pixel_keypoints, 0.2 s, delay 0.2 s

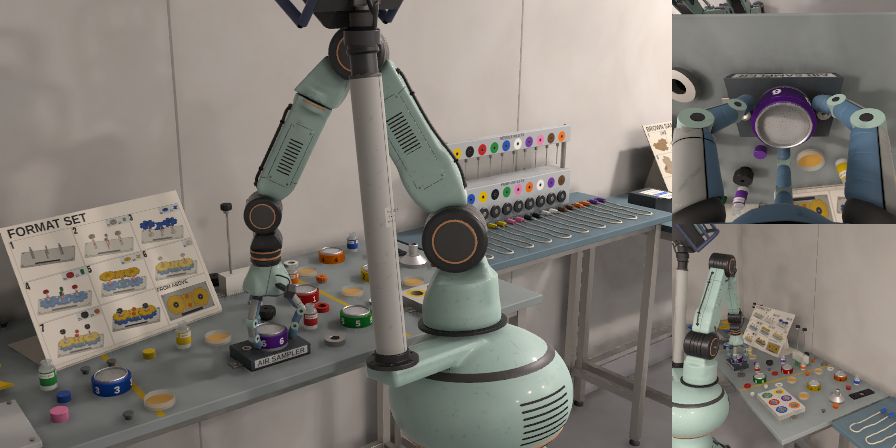R -133 218 1590, 2 96 27, -100 4 -7, 73, tips 0 -45 146, 38 22 146, -39 22 146. Base. Camera 1539, -2 -96 -27

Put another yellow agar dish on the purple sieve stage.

R427557497455640498405644497t500496500i504502500m496502500 B500500500
